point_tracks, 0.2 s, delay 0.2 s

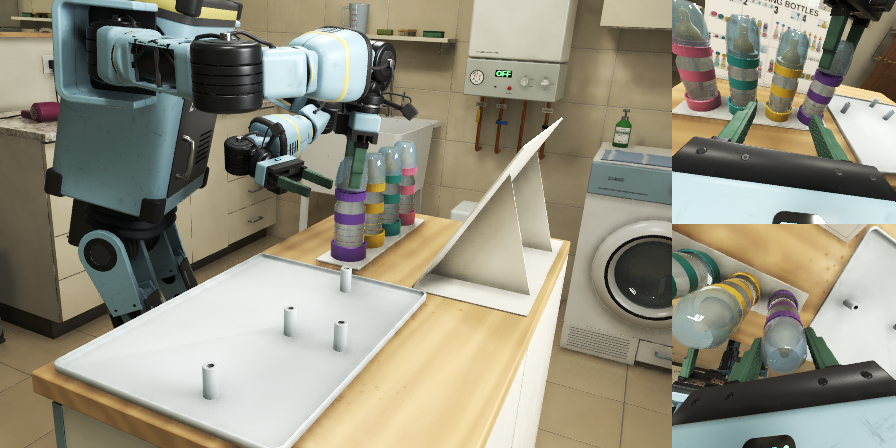R 29 -86 1103, -14 95 29, 15 31 -94, 57. L -41 -77 1255, 83 36 -43, -53 24 -81, 74. Base. Camera 416, 5 -95 -31
0: (360.9, 110.4, 1.068)
1: (347.0, 171.3, 1.139)
2: (354.5, 181.2, 1.067)
10: (270.0, 167.3, 1.306)
11: (302.3, 190.4, 1.217)
12: (327.3, 181.6, 1.293)
base: (0.000, 0.000, 0.000)

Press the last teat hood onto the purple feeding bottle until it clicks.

0: (354.2, 117.7, 1.071)
1: (346.8, 179.1, 1.138)
2: (353.2, 187.9, 1.076)
10: (269.9, 167.4, 1.306)
11: (302.3, 190.5, 1.217)
12: (327.2, 181.6, 1.293)
